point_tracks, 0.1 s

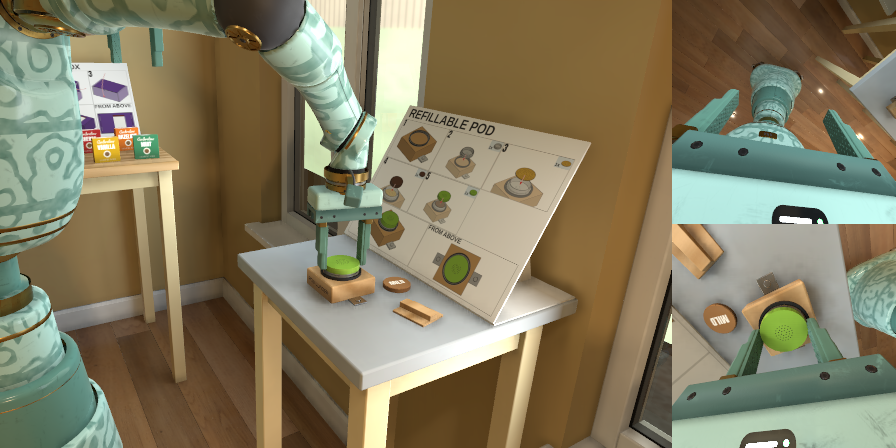R 10 57 871, -4 94 33, -94 7 -33, 57. L -404 -334 1071, -3 94 34, 86 20 -47, 110. Base. Camera 403, 3 -94 -34
0: (344.5, 187.1, 0.830)
1: (362.7, 255.3, 0.883)
2: (318.5, 259.8, 0.858)
10: (129.4, -7.0, 1.030)
11: (157.8, 59.5, 1.040)
12: (113.7, 55.9, 1.101)
base: (0.000, 0.000, 0.000)

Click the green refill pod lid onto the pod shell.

0: (344.4, 191.0, 0.833)
1: (358.3, 259.3, 0.883)
2: (323.2, 263.0, 0.863)
10: (129.3, -7.0, 1.030)
11: (157.7, 59.5, 1.040)
12: (113.7, 55.9, 1.101)
